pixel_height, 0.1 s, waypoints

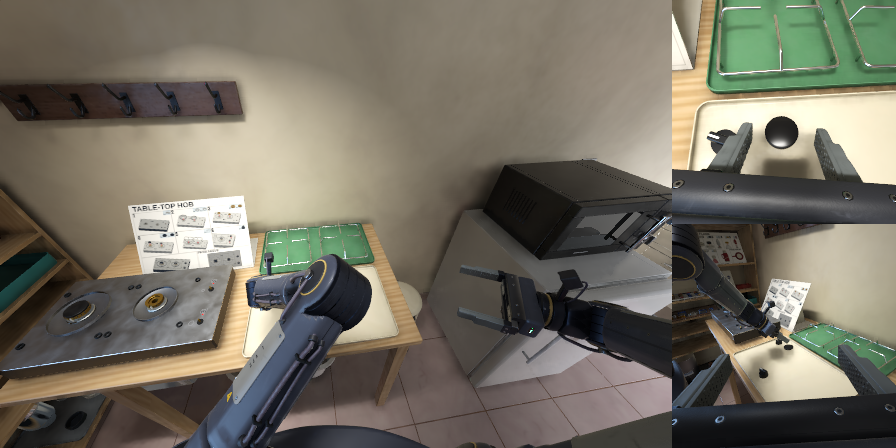R 282 413 300, -90 12 43, 43 -3 90, 110. L -194 653 512, 1 71 70, 100 0 -2, 64. Base. Camera 727, 0 61 79, 100 0 0

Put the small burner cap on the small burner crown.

R464289314500500500500 L283280055500500501500 B501499500
